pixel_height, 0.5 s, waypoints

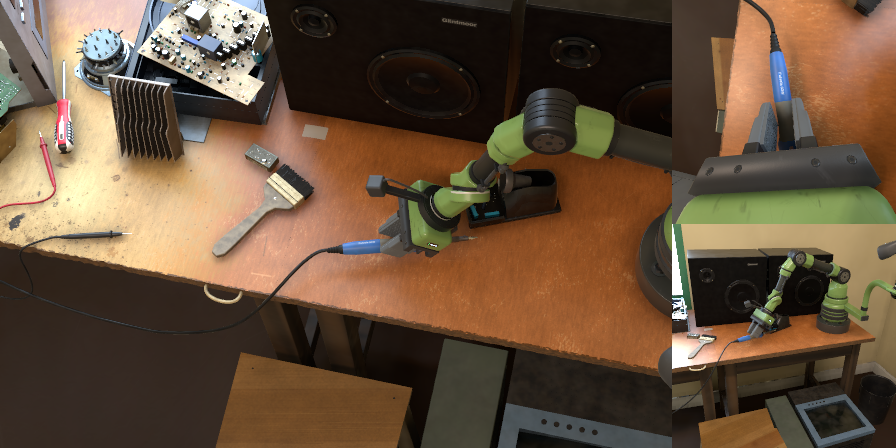R -54 1463 751, -63 77 -3, -6 0 100, 22. Camera 1516, -9 88 47, 100 10 0

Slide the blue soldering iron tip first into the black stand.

R414174107500503524478
